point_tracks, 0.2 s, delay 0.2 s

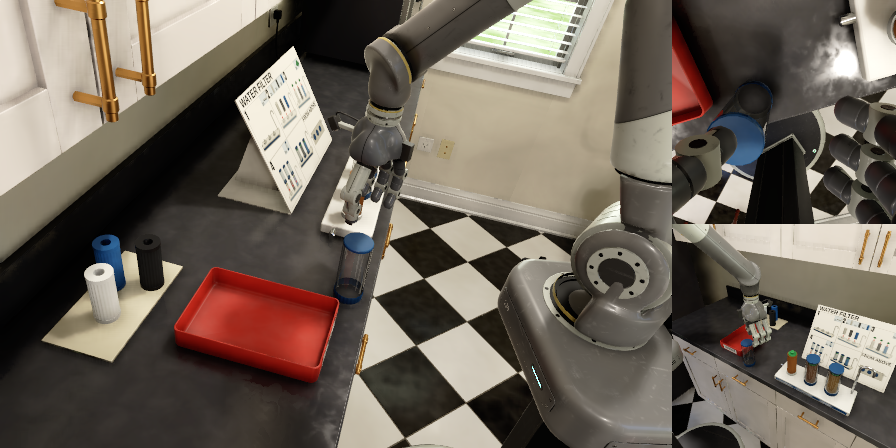R 56 -42 954, -14 79 60, 54 -45 71, 70, tips 0 -48 176, 30 45 178, 0 45 178, -30 44 178. Camera 1640, 14 -79 -60
0: (376.1, 146.5, 0.882)
1: (352.4, 211.4, 0.922)
2: (375.4, 191.9, 0.986)
3: (0.000, -0.048, 0.176)
4: (0.030, 0.045, 0.178)
5: (0.000, 0.045, 0.178)
6: (-0.030, 0.044, 0.178)

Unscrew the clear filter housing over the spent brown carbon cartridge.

0: (377.4, 125.0, 0.938)
1: (345.5, 178.9, 0.998)
2: (386.8, 177.8, 1.023)
4: (0.030, 0.044, 0.178)
6: (-0.030, 0.045, 0.178)
